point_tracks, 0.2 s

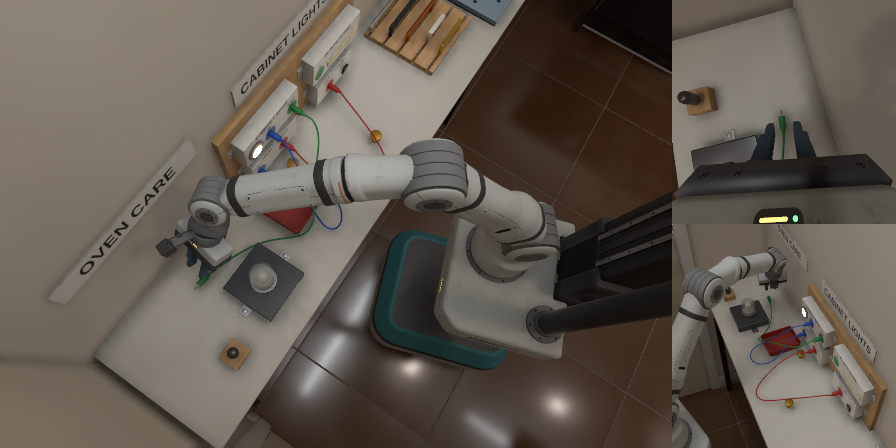R -289 89 954, -34 58 74, -73 -66 18, 26. Base. Camera 1036, 6 -31 -95
0: (204.6, 233.5, 0.865)
1: (204.4, 273.2, 0.950)
2: (189.7, 258.4, 0.958)
base: (0.000, 0.000, 0.000)

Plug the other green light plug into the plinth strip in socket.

0: (204.1, 240.5, 0.884)
1: (203.5, 279.0, 0.968)
2: (189.0, 264.5, 0.976)
base: (0.000, 0.000, -0.001)
